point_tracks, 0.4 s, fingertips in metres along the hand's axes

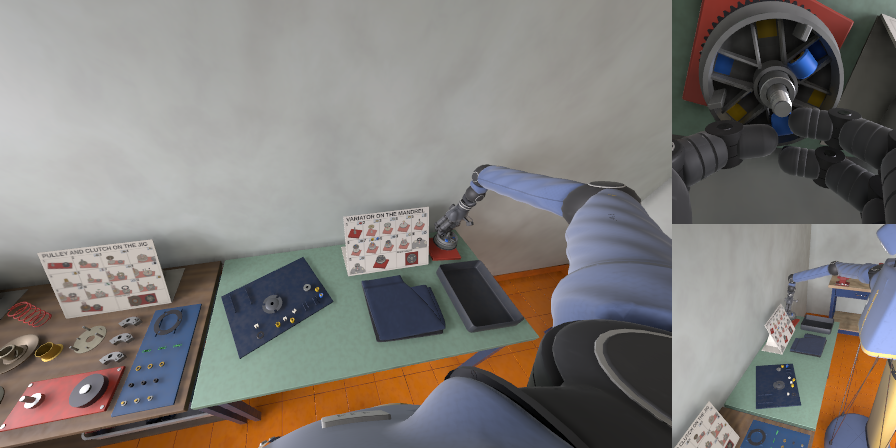R 556 39 1171, -21 66 72, -91 14 -39, 3, tips 0 -16 159, 15 12 161, -15 7 159. Base. Camera 1733, -1 -72 -69
0: (455.0, 214.7, 1.085)
1: (443.0, 230.2, 1.176)
2: (439.8, 230.8, 1.166)
3 thumb: (0.000, -0.016, 0.159)
4 index: (0.015, 0.012, 0.161)
5 middle: (-0.015, 0.007, 0.159)
base: (0.000, 0.000, 0.000)

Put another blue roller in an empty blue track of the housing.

0: (454.4, 215.2, 1.085)
1: (442.8, 230.3, 1.178)
2: (440.0, 231.0, 1.171)
3 thumb: (0.000, -0.012, 0.157)
4 index: (0.015, 0.007, 0.158)
